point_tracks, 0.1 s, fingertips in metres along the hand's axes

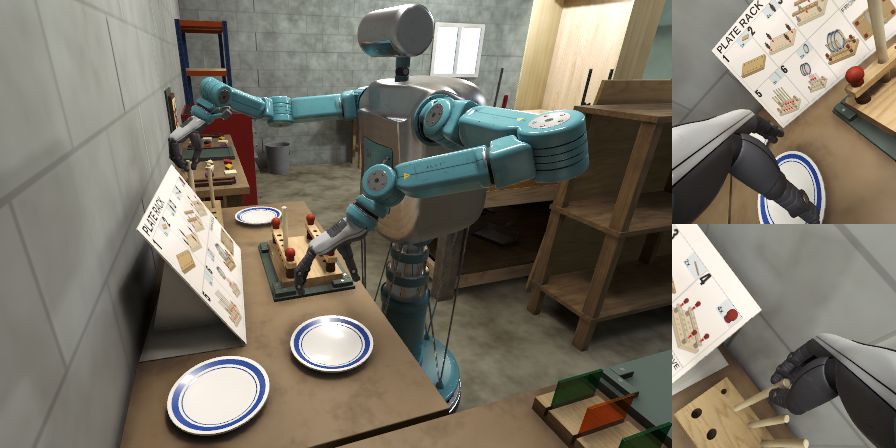R -421 -165 1099, 0 92 39, -86 20 -47, 4, tips 15 35 124, 23 54 125, 7 54 125. L -15 115 778, -1 92 39, 95 -12 30, 96, tips 15 12 123, 21 -106 124, 4 -106 125. Base. Camera 516, 1 -92 -39
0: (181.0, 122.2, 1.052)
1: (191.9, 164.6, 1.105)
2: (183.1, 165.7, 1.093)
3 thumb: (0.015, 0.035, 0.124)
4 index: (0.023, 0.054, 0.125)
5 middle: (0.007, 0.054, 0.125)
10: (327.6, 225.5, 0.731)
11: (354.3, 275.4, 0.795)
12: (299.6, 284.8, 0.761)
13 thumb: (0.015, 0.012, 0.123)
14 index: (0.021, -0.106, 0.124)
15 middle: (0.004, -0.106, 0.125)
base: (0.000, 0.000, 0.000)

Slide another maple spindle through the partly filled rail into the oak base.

0: (187.4, 115.9, 1.025)
1: (198.9, 159.7, 1.077)
2: (191.5, 160.7, 1.068)
3 thumb: (0.015, 0.040, 0.122)
4 index: (0.023, 0.051, 0.124)
5 middle: (0.006, 0.051, 0.124)
10: (327.7, 225.6, 0.731)
11: (354.4, 275.5, 0.795)
12: (299.6, 284.9, 0.761)
